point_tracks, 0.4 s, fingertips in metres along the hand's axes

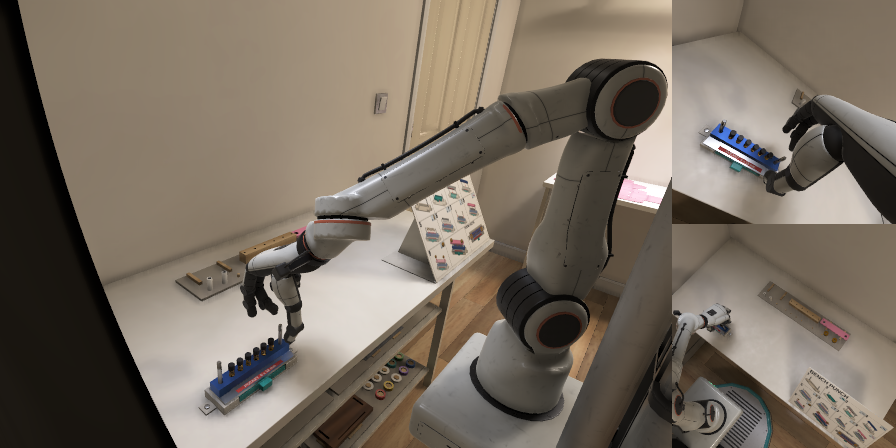R -125 189 775, -8 91 41, -76 -32 57, 66, tips 24 15 176, 24 124 179, 7 80 155, -14 57 94, -30 56 84. Base. Camera 1406, 7 -91 -41
0: (271.9, 266.7, 0.726)
1: (286.3, 330.1, 0.751)
2: (256.9, 310.0, 0.799)
3 thumb: (0.024, 0.015, 0.176)
4 index: (0.024, 0.124, 0.179)
5 middle: (0.007, 0.080, 0.155)
6 ring: (-0.014, 0.057, 0.094)
7 little: (-0.030, 0.056, 0.084)
base: (0.000, 0.000, 0.000)

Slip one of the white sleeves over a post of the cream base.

0: (271.9, 266.7, 0.726)
1: (299.5, 339.2, 0.731)
2: (245.9, 302.4, 0.819)
3 thumb: (0.021, -0.015, 0.175)
4 index: (0.034, 0.148, 0.177)
5 middle: (0.009, 0.149, 0.178)
7 little: (-0.030, 0.056, 0.085)
